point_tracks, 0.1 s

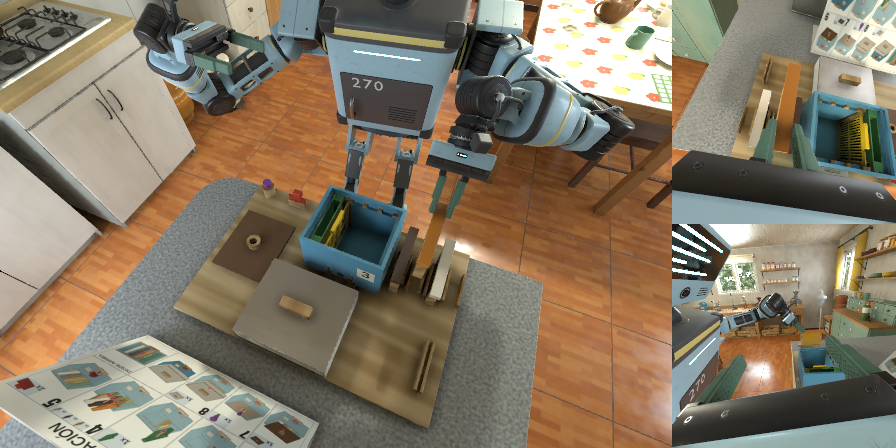R -186 -336 658, 92 36 -17, -38 68 -63, 110. L 204 -28 636, -25 92 30, -92 -32 24, 21. Base. Camera 743, -2 -55 -84
0: (191.3, 39.3, 0.679)
1: (259.0, 44.1, 0.699)
2: (222.5, 67.5, 0.617)
10: (463.2, 146.7, 0.600)
11: (430.0, 204.9, 0.641)
12: (451.2, 211.6, 0.631)
base: (0.000, 0.000, 0.000)

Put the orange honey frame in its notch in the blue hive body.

0: (191.2, 39.4, 0.679)
1: (258.8, 44.1, 0.699)
2: (222.3, 67.6, 0.618)
10: (452.7, 127.0, 0.577)
11: (424.6, 190.4, 0.615)
12: (435.2, 193.6, 0.610)
